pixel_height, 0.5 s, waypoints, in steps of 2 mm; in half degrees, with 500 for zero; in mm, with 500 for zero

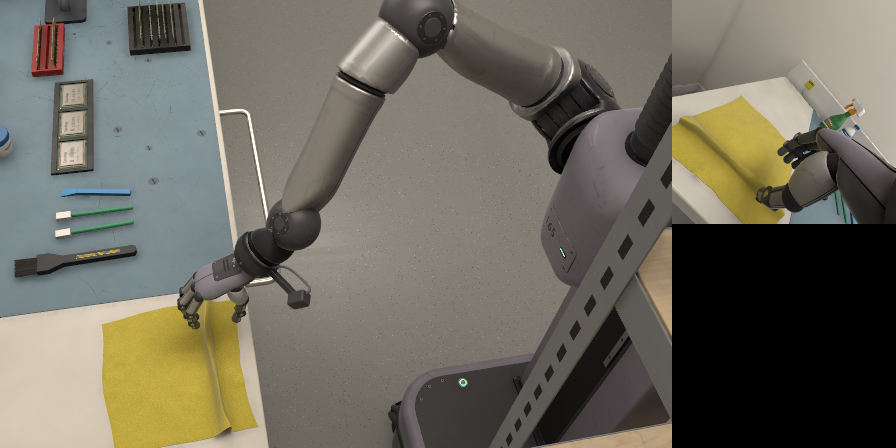R -124 917 542, -9 99 -9, -97 -11 -20, 44, tips 13 11 105, 18 67 105, 3 67 106, -11 68 102. Camera 1783, 4 79 62, 100 -5 0

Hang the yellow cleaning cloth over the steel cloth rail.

R210360402504499490499t500500500i500500500m500500500r500500500
